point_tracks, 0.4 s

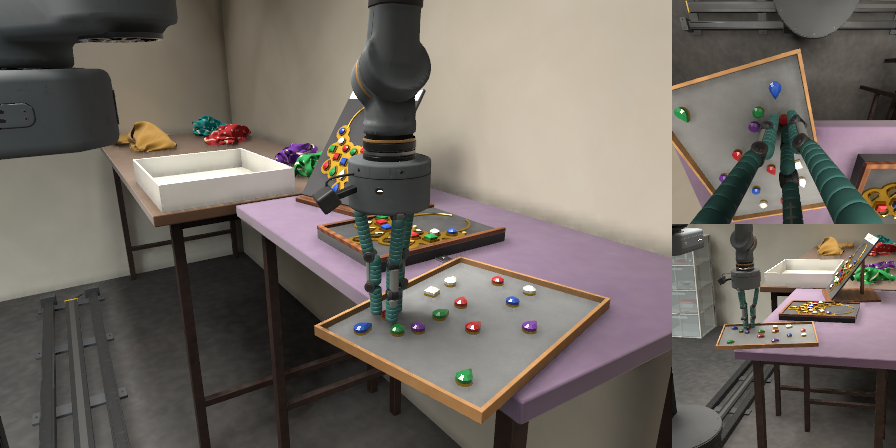R 69 109 658, 2 95 30, -95 -7 31, 16. Camera 325, -3 -95 -30
0: (387.8, 218.3, 0.622)
1: (400.6, 306.6, 0.652)
2: (373.9, 303.3, 0.663)

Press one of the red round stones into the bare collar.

0: (390.6, 186.0, 0.629)
1: (400.6, 274.7, 0.660)
2: (378.8, 272.4, 0.669)
